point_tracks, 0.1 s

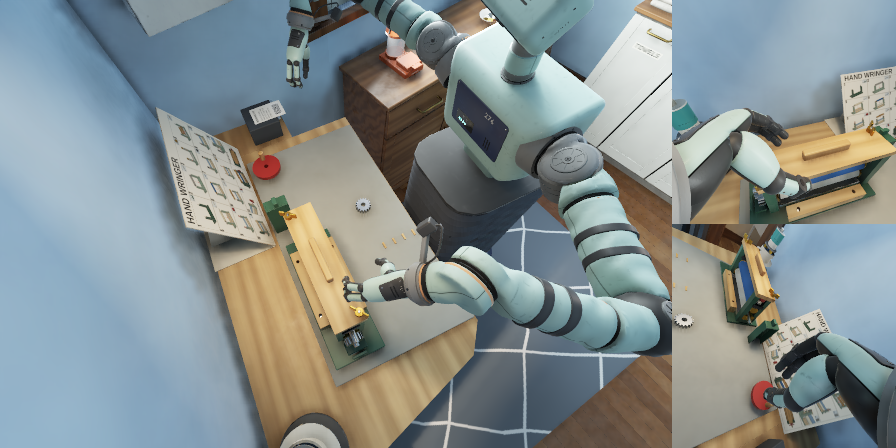R -89 -381 828, 5 45 89, -42 82 -39, 23, tips 13 22 104, 17 58 105, 3 57 105. L 51 88 575, -24 -16 96, 84 -52 12, 54, tips 12 -6 104, 18 -73 105, 3 -73 105. Base. Camera 875, -6 -45 -89
0: (293.2, 33.1, 0.721)
1: (304.7, 72.9, 0.837)
2: (297.2, 83.5, 0.820)
3: (0.013, 0.022, 0.104)
4: (0.017, 0.058, 0.105)
5: (0.003, 0.057, 0.105)
10: (389.3, 296.0, 0.460)
11: (379.6, 260.1, 0.580)
12: (345.8, 282.2, 0.571)
13: (0.012, -0.006, 0.104)
14: (0.018, -0.073, 0.105)
15: (0.003, -0.073, 0.105)
base: (0.000, 0.000, 0.000)

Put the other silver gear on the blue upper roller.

0: (293.1, 33.1, 0.721)
1: (304.7, 73.0, 0.836)
2: (297.1, 83.5, 0.820)
3: (0.013, 0.021, 0.104)
5: (0.003, 0.058, 0.105)
10: (383.4, 258.1, 0.475)
11: (378.8, 238.3, 0.598)
12: (346.9, 261.0, 0.589)
